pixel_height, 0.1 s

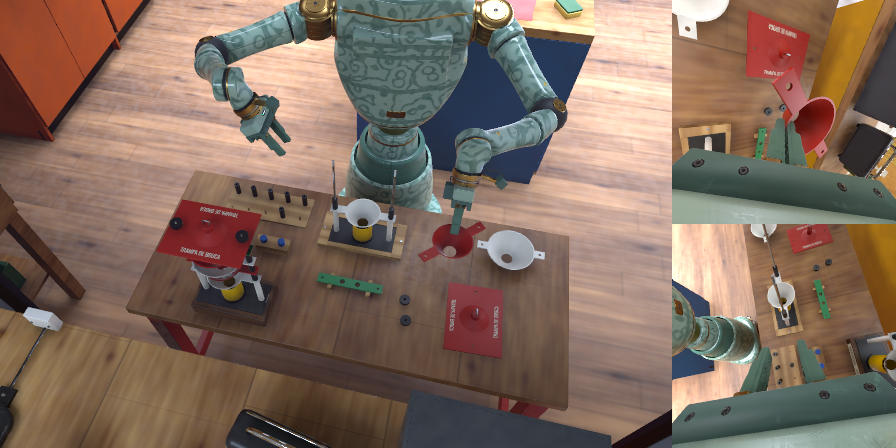R -164 1011 945, 51 85 -12, -23 0 -97, 36. L 264 1119 752, -14 85 -51, -22 -53 -82, 2. Base. Camera 1365, -2 82 57, 100 3 0

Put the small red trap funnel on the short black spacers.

R281144354 L444222280500511500498 B500500500
